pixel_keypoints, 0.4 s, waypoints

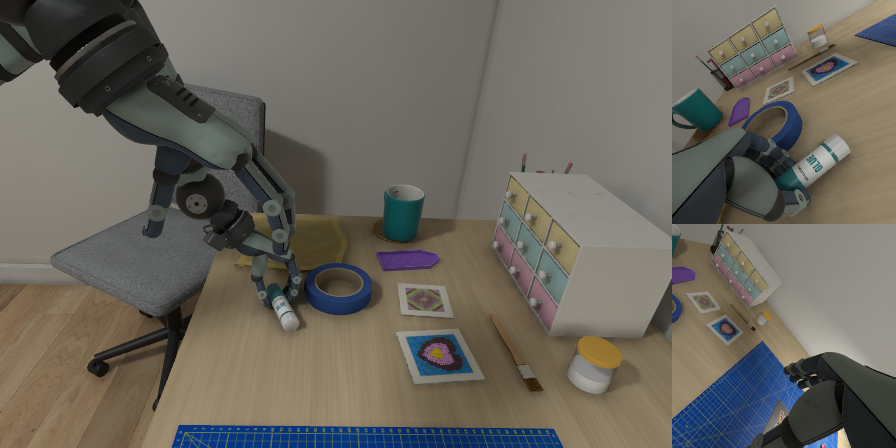R -92 3 347, -5 88 48, 100 3 5, 81, tips 13 -10 103, 18 89 104, 3 90 105, -11 90 102. L -92 118 717, 8 98 20, -92 15 -37, 23, tips 13 -20 105, 18 -56 106, 3 -56 105, -10 -57 102. Camera 1208, 5 -88 -48

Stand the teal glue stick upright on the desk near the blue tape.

R368265500317501500446507500 L434499500434609504450605495t501486496i499507497m500504498r500507500
